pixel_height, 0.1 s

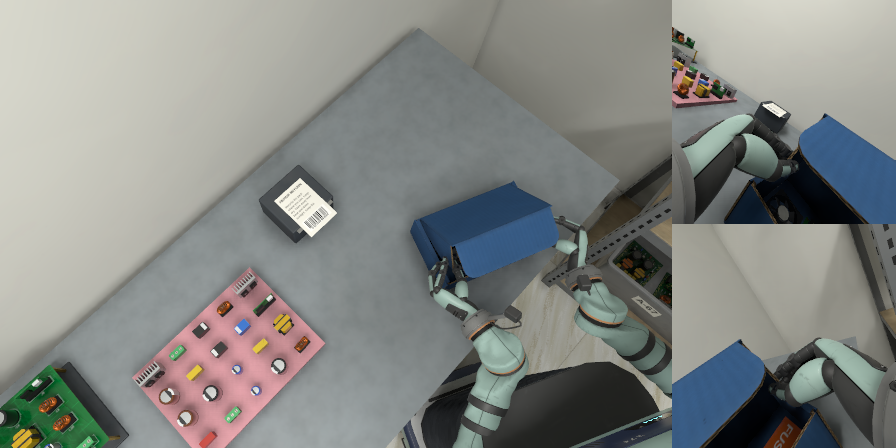R 413 981 351, -75 21 63, 65 -1 76, 0, tips 13 31 104, 18 44 105, 4 44 105. L 214 981 268, 8 21 97, 100 1 -8, 1, tips 12 -30 105, 16 -44 106, 4 -44 104. Base. Camera 1096, 0 94 33, 100 0 0

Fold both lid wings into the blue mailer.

R540225102500499500499t501513495i499492496m500494497 L447264102500502499499t505484494i501514494m500503499 B500500500
